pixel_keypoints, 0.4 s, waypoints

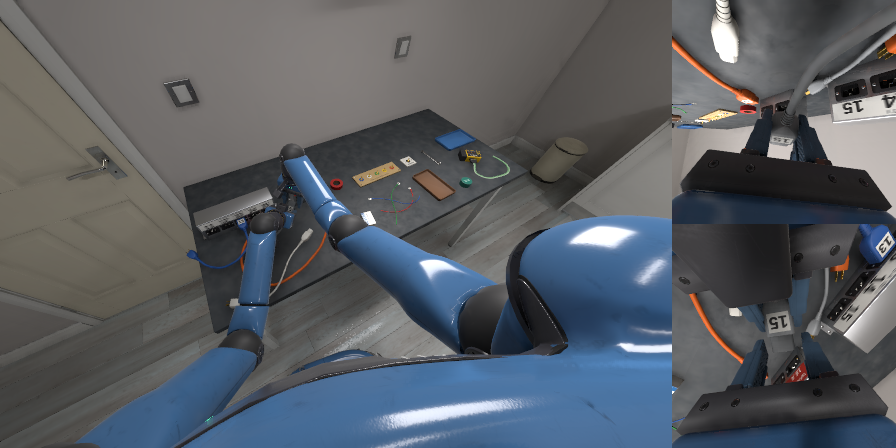R -168 -86 870, -16 54 82, -95 -31 2, 48. L -182 -46 863, 11 -23 97, -95 -32 4, 33. Camera 779, 0 -59 -80

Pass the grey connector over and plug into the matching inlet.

R459424494468461497449452496 L439489501447481502452483504
